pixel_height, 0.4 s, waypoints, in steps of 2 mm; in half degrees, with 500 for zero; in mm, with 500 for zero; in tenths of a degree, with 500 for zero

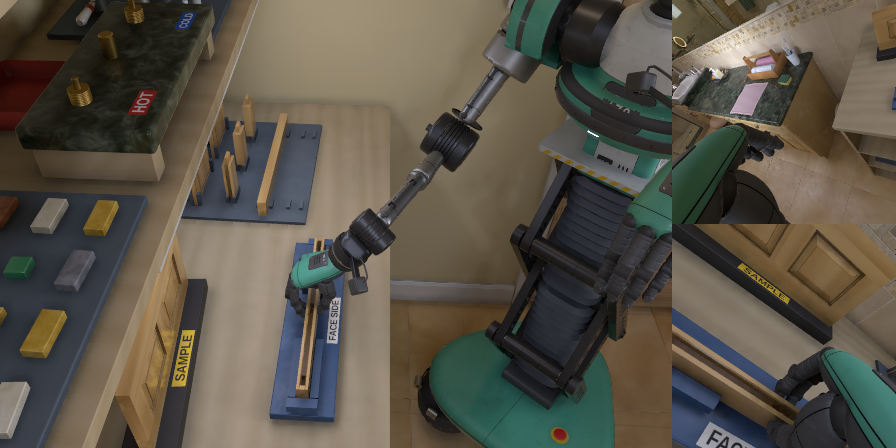R -52 925 744, -2 100 -1, -100 -2 7, 14, tips 15 30 124, 24 59 126, 6 60 125, -9 38 59, -21 39 54. L 349 545 511, 0 100 0, 70 0 71, 96, tips 15 12 123, 21 -106 124, 4 -106 125, -13 -107 122, -28 -104 102. Base. Camera 1836, 0 69 73, 100 0 0

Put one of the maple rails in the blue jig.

R310308455500500500504t500498500i500503500m500503500r500501499l500501500 L628259645 B500500500
